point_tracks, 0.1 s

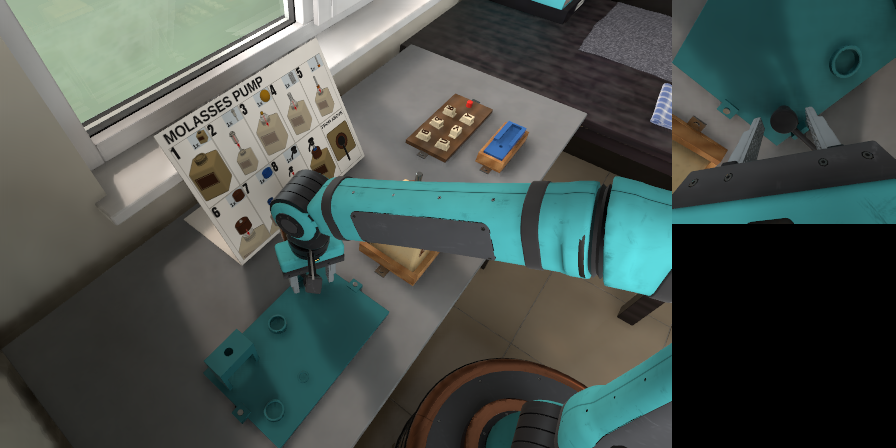R -45 108 784, 0 61 79, -94 28 -21, 58. Camera 725, 0 -61 -79
0: (308.4, 243.8, 0.688)
1: (330.8, 273.0, 0.792)
2: (292.0, 285.6, 0.775)

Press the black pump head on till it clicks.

0: (308.7, 244.3, 0.689)
1: (321.3, 276.6, 0.789)
2: (302.3, 282.8, 0.780)
